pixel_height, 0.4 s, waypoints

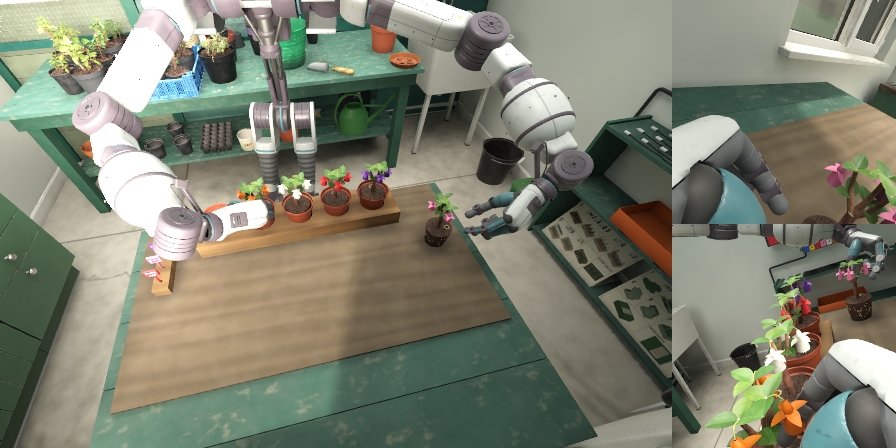R -223 605 571, -6 65 76, 100 1 8, 8, tips 22 38 153, 23 78 155, 9 54 93. L 356 623 530, -72 65 24, 31 -1 95, 21, tips 21 -29 154, 22 -87 155, 9 -54 93. Base. Camera 733, -1 76 64, 100 1 0

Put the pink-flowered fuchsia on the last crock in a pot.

R247221186500500500499t500500500i500500500m500500499 L471221110500500500499t500500500i500500500m500500500 B500500500
